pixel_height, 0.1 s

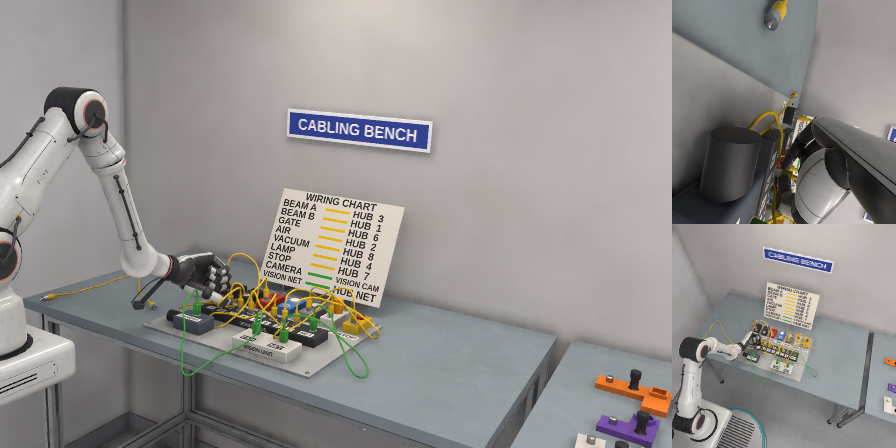R -247 622 1692, 88 48 -1, 0 2 100, 0, tips 22 52 154, 26 80 157, 9 64 89, -14 62 79, -32 59 72. Base. Camera 671, 1 22 97, 100 -6 0

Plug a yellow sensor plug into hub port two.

R231304042499500501500t503502498i501497496m500498509r500498504l501497507 B500500500
